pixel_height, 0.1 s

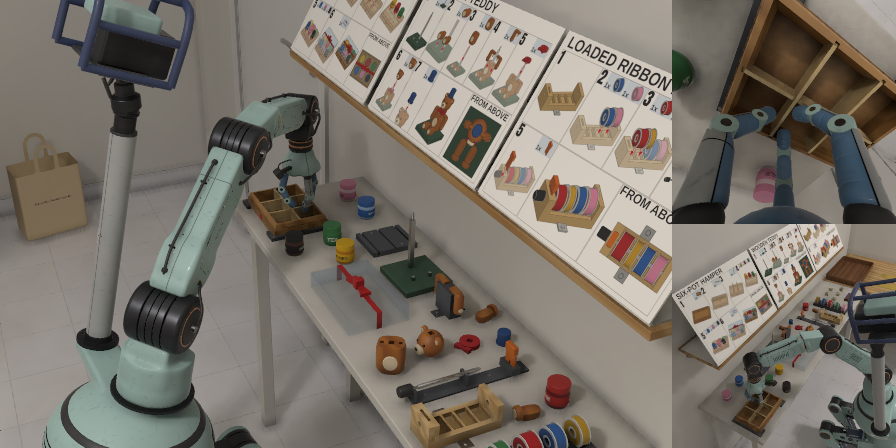R -89 1022 1951, 0 100 -3, -42 2 91, 24, tips 0 -19 147, 18 10 147, -18 10 147. Base. Camera 1065, 0 48 87, 100 0 0

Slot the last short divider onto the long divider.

R301200050500500500502t500500500i499500500m498500501
